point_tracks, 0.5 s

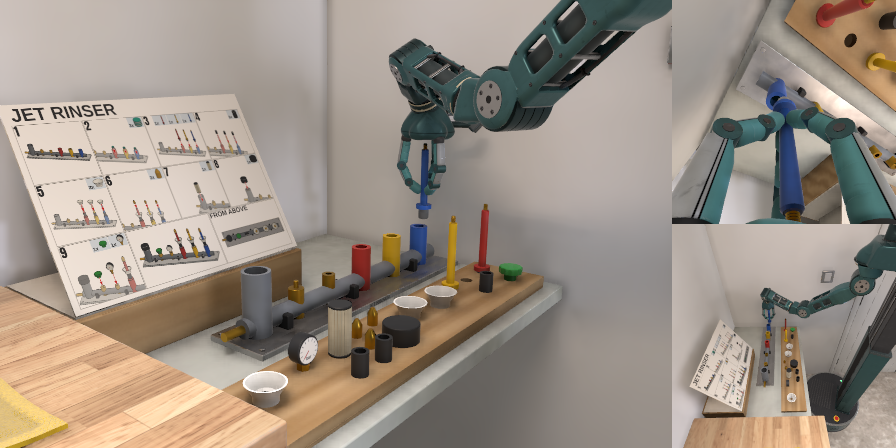R 173 -72 1231, 0 98 22, -58 18 -80, 6, tips 0 -8 151, 10 6 152, -12 7 151. Base. Camera 382, 0 -97 -25
0: (426.8, 122.9, 1.205)
1: (427.6, 184.7, 1.242)
2: (421.3, 186.5, 1.221)
3: (0.000, -0.008, 0.151)
4: (0.010, 0.006, 0.152)
5: (-0.012, 0.007, 0.151)
base: (0.000, 0.000, 0.000)

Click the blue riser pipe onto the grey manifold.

0: (422.8, 129.3, 1.220)
1: (428.4, 189.3, 1.268)
2: (412.4, 193.2, 1.222)
3: (0.000, 0.022, 0.129)
4: (-0.030, -0.015, 0.113)
5: (0.027, -0.014, 0.113)
